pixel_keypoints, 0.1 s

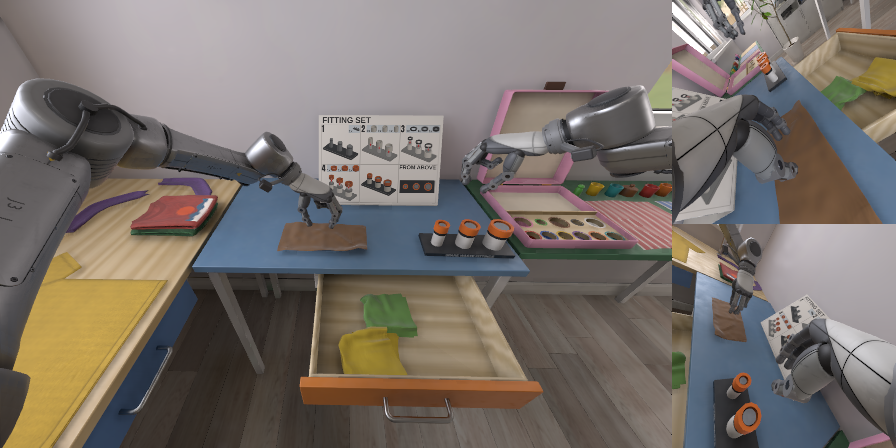R 334 -98 587, -18 66 73, -74 -58 34, 26, tips 15 30 134, 25 72 135, 7 72 135, -10 44 71. L -45 -5 704, 6 79 62, -100 3 5, 46, tips 13 -20 134, 26 -82 135, 7 -82 135, -11 -44 71. Base. Head 0 38. Camera 1255, 0 -78 -62

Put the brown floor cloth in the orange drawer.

R674368500647444502631431498t500500500i500499500m500499500r500499499 L483451524473504522499504523t499500500i500501500r500500500 B500500500
